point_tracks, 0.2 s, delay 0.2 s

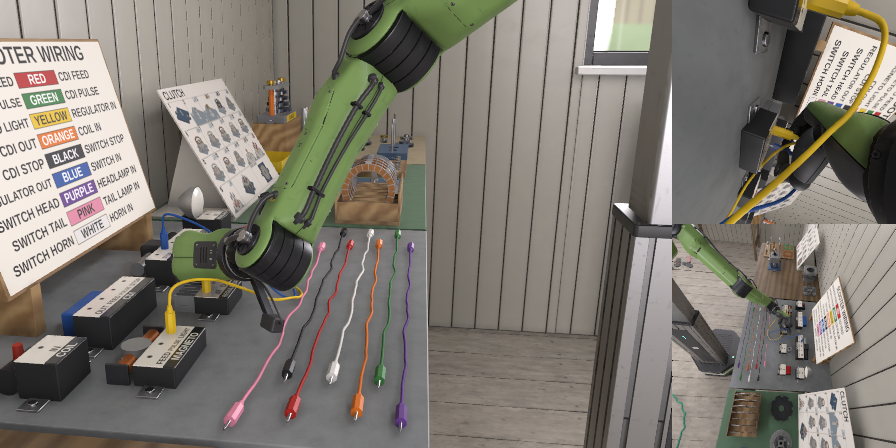R -178 58 903, -2 6 100, -100 -2 -2, 0, tips 18 34 107, 19 54 109, 7 44 69, -10 41 61. Base. Camera 358, 0 -96 -28
0: (193.8, 264.2, 0.783)
1: (218.0, 263.8, 0.903)
2: (204.0, 263.5, 0.903)
3: (0.018, 0.034, 0.107)
4: (0.019, 0.054, 0.109)
5: (0.007, 0.044, 0.069)
6: (-0.010, 0.041, 0.061)
base: (0.000, 0.000, 0.000)

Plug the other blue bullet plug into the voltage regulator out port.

0: (188.1, 273.0, 0.787)
1: (219.9, 271.6, 0.906)
2: (206.3, 270.8, 0.908)
3: (0.020, 0.054, 0.095)
4: (0.023, 0.034, 0.094)
5: (0.007, 0.044, 0.066)
6: (-0.010, 0.041, 0.058)
